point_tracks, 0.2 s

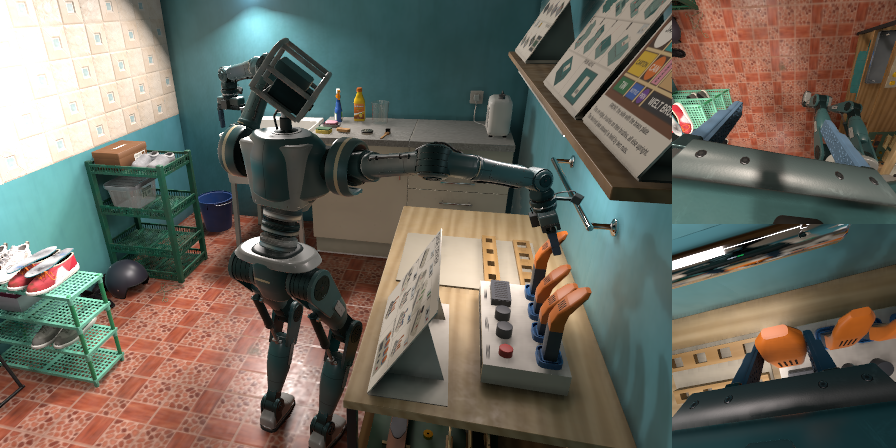R 619 61 1329, 37 88 31, -25 42 -88, 53. L -428 -410 1965, 2 90 43, 87 19 -46, 110. Base. Camera 870, -3 -90 -43
0: (544.0, 207.2, 1.291)
1: (551.7, 238.9, 1.361)
2: (555.9, 250.7, 1.297)
10: (229.5, 95.9, 1.914)
11: (245.0, 126.6, 1.935)
12: (221.1, 123.6, 1.995)
base: (0.000, 0.000, 0.000)

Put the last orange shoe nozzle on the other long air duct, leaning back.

0: (544.0, 207.2, 1.291)
1: (551.3, 237.8, 1.367)
2: (556.3, 252.1, 1.290)
10: (229.4, 95.9, 1.914)
11: (245.0, 126.6, 1.935)
12: (221.1, 123.6, 1.995)
